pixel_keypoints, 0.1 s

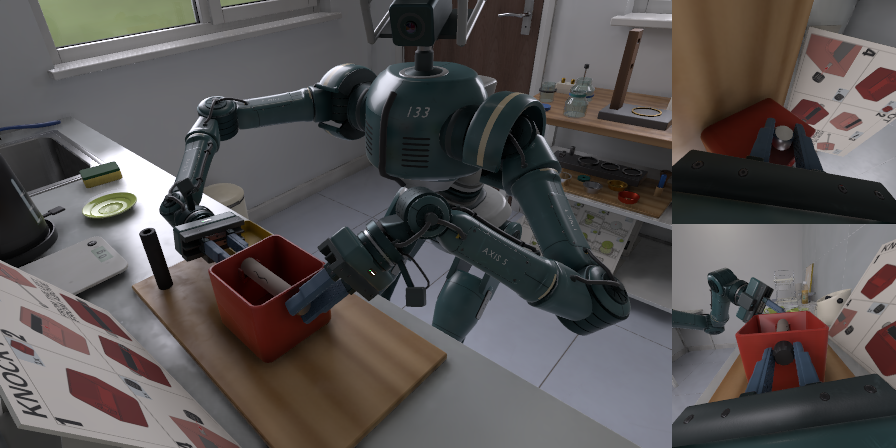R -154 56 716, 67 38 -64, -74 27 -62, 27. L -46 116 612, -77 63 8, -46 -47 -75, 26. Base. Camera 512, -7 -84 -53

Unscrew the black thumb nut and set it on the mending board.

R368507501413551500394549502 L517529448457624511474624496 B500500500
